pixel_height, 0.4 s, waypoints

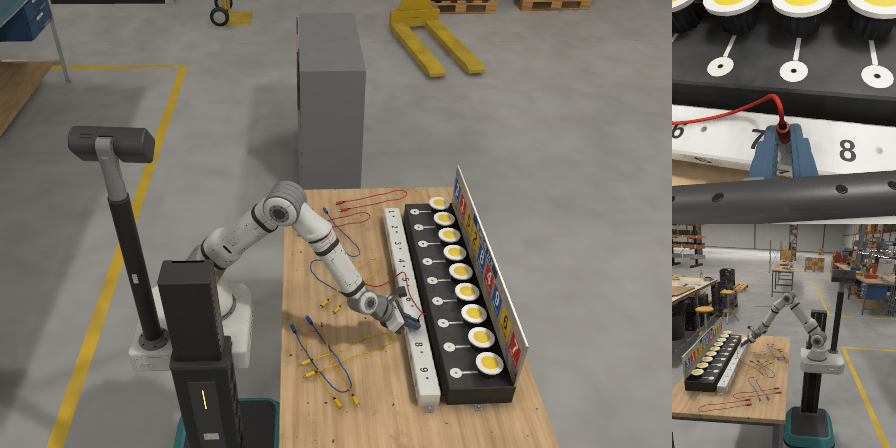R 260 1402 1303, 75 63 20, 26 0 -97, 12. Base. Camera 1480, 1 62 79, 100 -1 0

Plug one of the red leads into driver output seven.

R414325067499500503489
